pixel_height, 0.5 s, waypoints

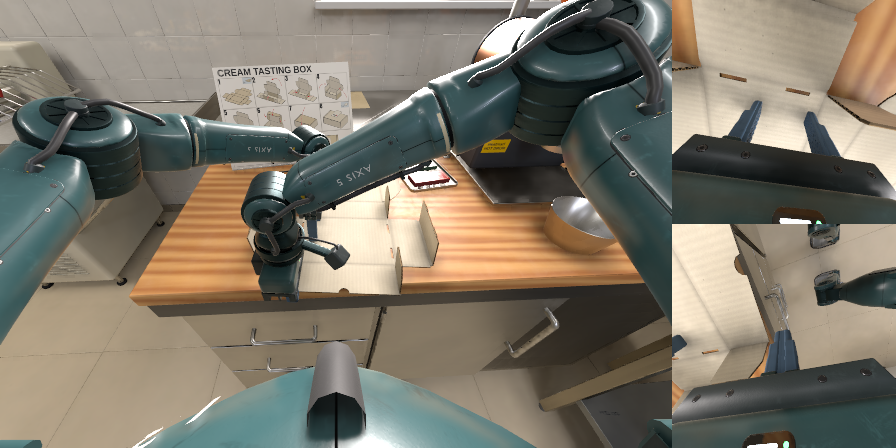R -78 398 237, 0 100 0, -3 0 -100, 0. L -52 422 438, -1 100 0, 5 0 100, 60. Base. Head 0 44. Camera 437, 0 69 73, 100 0 0

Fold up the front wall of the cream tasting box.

R292292033500499500500 L314228004499500501501 B500500500 E501500
